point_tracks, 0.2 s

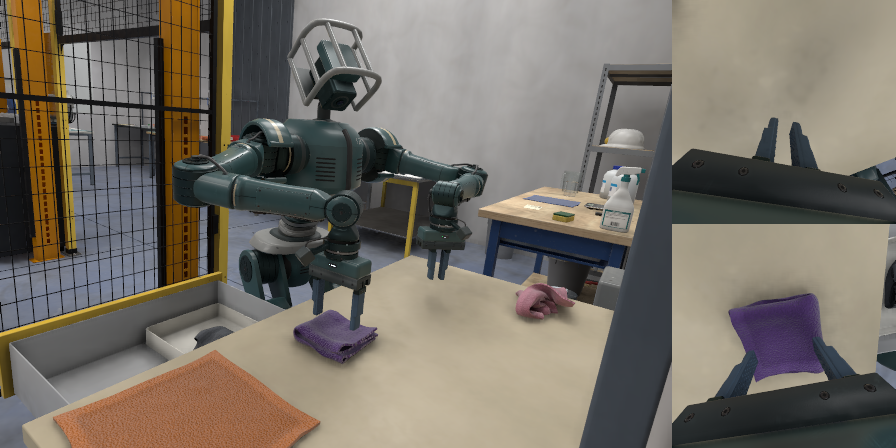R 0 175 811, -8 97 23, -80 -20 57, 77. L 257 129 1086, -8 97 23, -99 -4 -16, 18. Base. Camera 568, 8 -97 -24
0: (339.9, 254.6, 0.782)
1: (356.0, 322.6, 0.783)
2: (315.3, 306.3, 0.838)
10: (441.4, 228.1, 1.058)
11: (428.1, 273.2, 1.083)
12: (442.1, 273.4, 1.089)
base: (0.000, 0.000, 0.000)

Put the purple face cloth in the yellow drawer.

0: (339.0, 261.7, 0.786)
1: (355.1, 329.5, 0.786)
2: (314.8, 312.8, 0.842)
10: (441.3, 228.0, 1.058)
11: (428.0, 273.1, 1.083)
12: (442.1, 273.4, 1.089)
